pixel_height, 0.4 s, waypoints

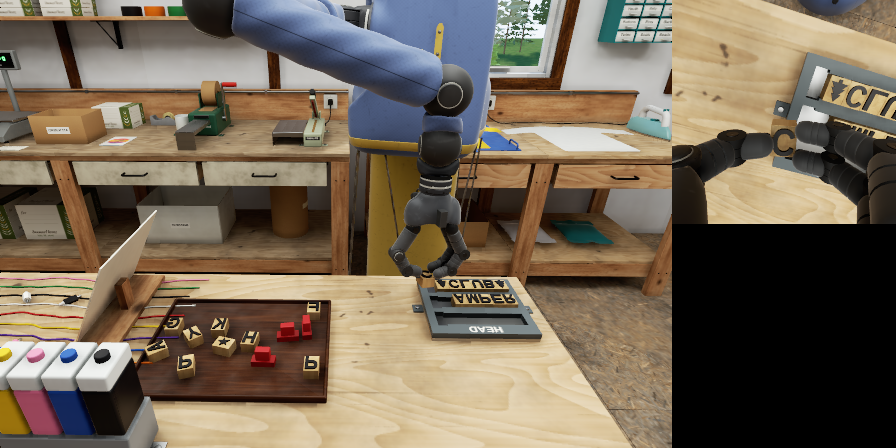R 183 464 709, -2 99 -10, 98 4 20, 18, tips 0 -21 159, 15 19 160, -15 19 160. Base. Camera 554, 0 44 90, 100 0 0

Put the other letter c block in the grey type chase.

R446285060497524496485t500506497i500495498m500495498 B500500500
